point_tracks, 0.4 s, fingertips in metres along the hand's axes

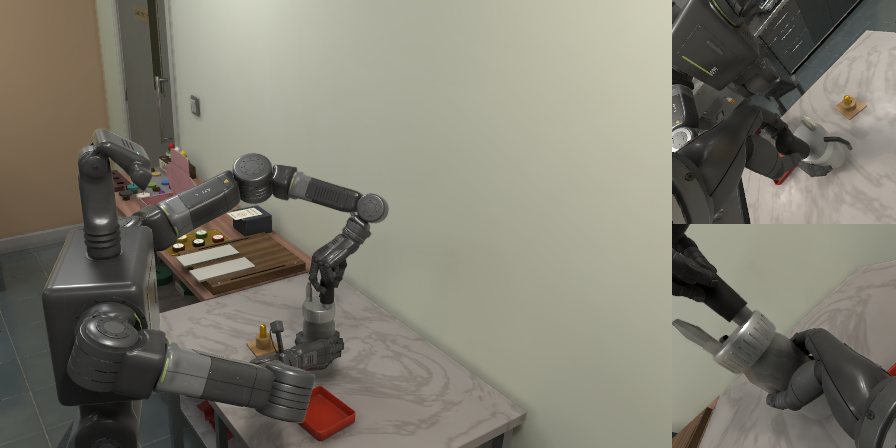R -45 285 1685, 4 -22 97, 100 4 -4, 73, tips 14 4 124, 20 92 125, 3 92 125, -13 94 122, -28 92 108. L -20 150 1608, -2 92 38, 93 -12 34, 24, tips 22 -25 124, 24 -67 126, 5 -61 124, -10 -43 56, -22 -42 51. Base. Camera 1021, 2 -92 -39
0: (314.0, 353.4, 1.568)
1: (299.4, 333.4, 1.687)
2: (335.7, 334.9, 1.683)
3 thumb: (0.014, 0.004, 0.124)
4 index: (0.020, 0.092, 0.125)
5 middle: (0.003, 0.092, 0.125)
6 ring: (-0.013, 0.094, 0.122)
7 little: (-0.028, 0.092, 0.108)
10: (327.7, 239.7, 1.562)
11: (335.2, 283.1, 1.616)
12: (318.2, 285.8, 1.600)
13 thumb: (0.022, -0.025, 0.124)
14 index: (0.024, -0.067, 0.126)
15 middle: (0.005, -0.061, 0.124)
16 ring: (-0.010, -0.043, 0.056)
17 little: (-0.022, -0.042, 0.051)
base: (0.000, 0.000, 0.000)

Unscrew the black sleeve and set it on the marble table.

0: (314.2, 353.3, 1.567)
1: (302.4, 333.2, 1.685)
2: (333.0, 334.6, 1.682)
3 thumb: (0.019, 0.050, 0.115)
4 index: (0.020, 0.066, 0.124)
5 middle: (0.004, 0.079, 0.124)
6 ring: (-0.013, 0.088, 0.122)
7 little: (-0.027, 0.089, 0.109)
10: (327.6, 239.9, 1.564)
11: (331.6, 283.0, 1.618)
12: (321.6, 286.3, 1.601)
13 thumb: (0.017, -0.050, 0.117)
14 index: (0.021, -0.050, 0.121)
15 middle: (0.006, -0.055, 0.121)
